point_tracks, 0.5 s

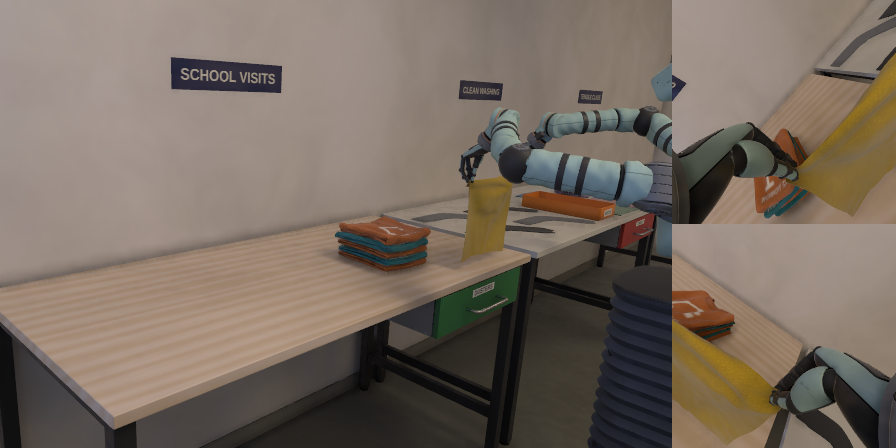R 579 -170 1896, -24 97 7, -70 -22 67, 0, tips 12 33 105, 15 42 105, 2 38 106. L 406 -137 1727, -5 97 24, 70 21 -68, 0, tips 12 -34 106, 17 -44 106, 4 -42 106. Base. Camera 1336, 5 -97 -24
0: (518.8, 136.6, 1.888)
1: (512.1, 172.5, 1.890)
2: (506.6, 171.5, 1.903)
3: (0.012, 0.033, 0.105)
4: (0.015, 0.042, 0.105)
5: (0.002, 0.038, 0.106)
10: (473.7, 137.8, 1.698)
11: (472.2, 178.2, 1.720)
12: (466.5, 177.2, 1.733)
13: (0.012, -0.034, 0.106)
14: (0.017, -0.044, 0.106)
15: (0.004, -0.042, 0.106)
base: (0.000, 0.000, 0.000)

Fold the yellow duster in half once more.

0: (518.4, 134.3, 1.888)
1: (512.5, 170.2, 1.887)
2: (507.0, 169.3, 1.901)
3: (0.015, 0.050, 0.098)
4: (0.016, 0.030, 0.100)
5: (0.004, 0.032, 0.101)
10: (474.2, 135.4, 1.695)
11: (472.6, 175.9, 1.717)
12: (466.9, 174.9, 1.731)
13: (0.015, -0.059, 0.097)
14: (0.016, -0.031, 0.101)
15: (0.004, -0.036, 0.103)
